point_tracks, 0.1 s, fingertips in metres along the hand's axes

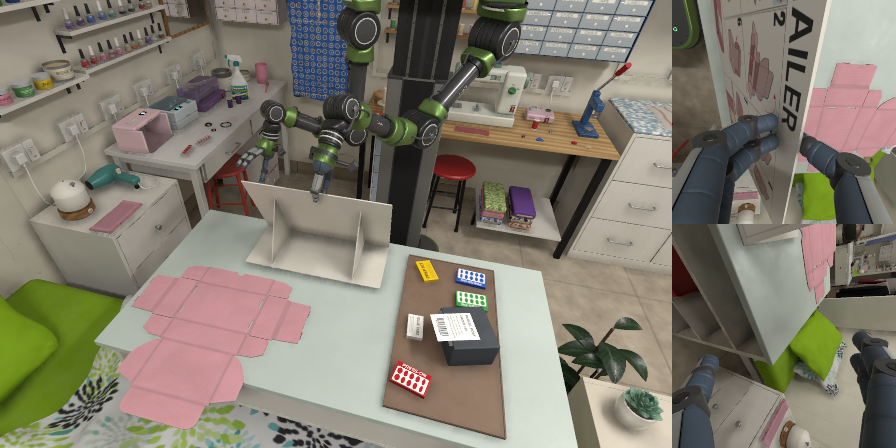R -301 -178 1360, -42 87 -24, -25 -37 -89, 126, tips 0 -75 146, 12 74 147, -12 74 147. L -51 -76 1030, -22 80 56, -25 50 -83, 4, tips 0 8 144, 12 -14 145, -12 -11 146. Base. Camera 1156, 2 -78 -63
0: (266.4, 145.6, 1.389)
1: (259.5, 182.7, 1.426)
2: (241.0, 162.9, 1.295)
3 thumb: (0.000, -0.075, 0.146)
4 index: (0.012, 0.074, 0.147)
5 middle: (-0.012, 0.074, 0.147)
10: (325.0, 155.0, 0.963)
11: (314.7, 196.9, 1.020)
12: (317.2, 193.1, 1.040)
13 thumb: (0.000, 0.008, 0.144)
14 index: (0.012, -0.014, 0.145)
15 middle: (-0.012, -0.011, 0.146)
base: (0.000, 0.000, 0.000)

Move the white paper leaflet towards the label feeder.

10: (325.3, 142.2, 0.947)
11: (314.8, 185.5, 1.003)
12: (316.9, 182.4, 1.020)
13 thumb: (0.000, -0.007, 0.135)
14 index: (0.012, -0.001, 0.140)
15 middle: (-0.012, 0.006, 0.139)
